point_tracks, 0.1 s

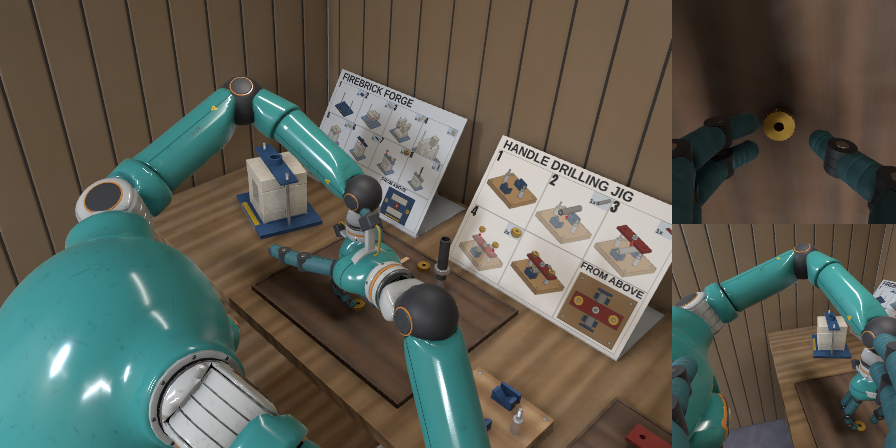R -16 18 910, -51 -37 78, 86 -28 43, 126, tips 0 -75 146, 12 74 147, -12 74 147. L 49 140 1285, 0 82 57, 85 -31 44, 37, tips 0 28 145, 12 -27 146, -12 -27 146. Base. Camera 895, 0 -82 -57
0: (370.4, 271.4, 0.817)
1: (278.1, 250.9, 0.879)
2: (366.8, 221.4, 0.942)
3: (0.000, -0.075, 0.146)
4: (0.012, 0.074, 0.147)
5: (-0.012, 0.074, 0.147)
10: (360.4, 244.4, 1.217)
11: (370.9, 287.2, 1.297)
12: (347.4, 297.2, 1.272)
13: (0.000, 0.028, 0.145)
14: (0.012, -0.027, 0.146)
15: (-0.012, -0.027, 0.146)
base: (0.000, 0.000, 0.000)

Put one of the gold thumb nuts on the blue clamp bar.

0: (370.1, 271.2, 0.817)
1: (277.9, 250.8, 0.879)
2: (366.6, 221.2, 0.942)
10: (359.2, 249.7, 1.225)
11: (369.5, 292.1, 1.305)
12: (346.6, 301.9, 1.281)
13: (0.000, 0.026, 0.145)
14: (0.012, -0.025, 0.146)
15: (-0.012, -0.025, 0.146)
